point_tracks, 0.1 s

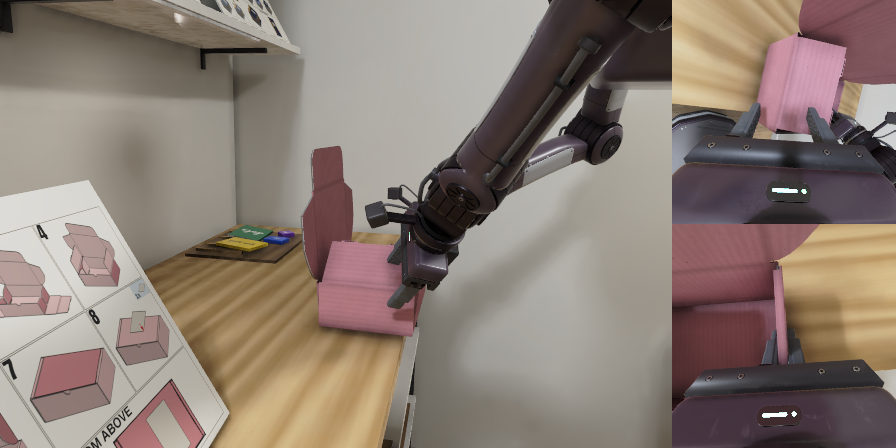R 98 104 1035, -57 77 30, 24 -19 95, 9. L 91 83 783, -29 57 77, 6 -79 61, 67. Base. Camera 1137, 2 -98 -20
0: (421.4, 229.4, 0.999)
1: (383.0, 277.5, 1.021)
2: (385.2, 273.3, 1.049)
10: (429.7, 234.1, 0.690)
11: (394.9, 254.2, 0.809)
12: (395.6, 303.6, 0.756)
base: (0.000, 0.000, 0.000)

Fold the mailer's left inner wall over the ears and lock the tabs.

0: (423.0, 238.8, 1.002)
1: (384.2, 285.3, 1.028)
2: (385.6, 282.2, 1.047)
10: (417.2, 230.7, 0.710)
11: (390.5, 257.7, 0.827)
12: (387.5, 303.2, 0.769)
